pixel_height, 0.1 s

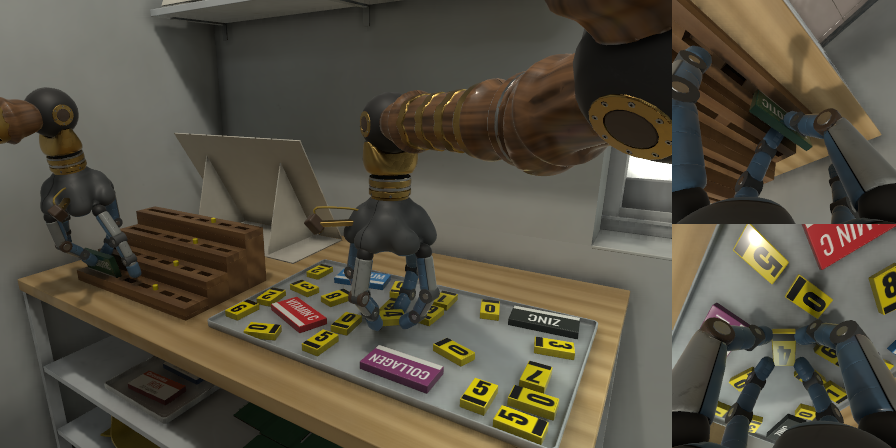R 74 333 657, 0 100 0, 66 0 75, 45, tips 0 -32 178, 31 1 178, 1 32 178, -31 -1 178. L -477 311 883, 2 98 20, -55 18 -81, 7, tips 0 13 179, 116 0 176, 0 -13 179, -115 0 177. Base. Camera 377, -1 28 96, 100 2 0

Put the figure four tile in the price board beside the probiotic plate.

R387310043500500500485t500504498i495495498m496495498r505503498 L100255060490500506498t500501500i500500500m500499500r500500500 B500500500
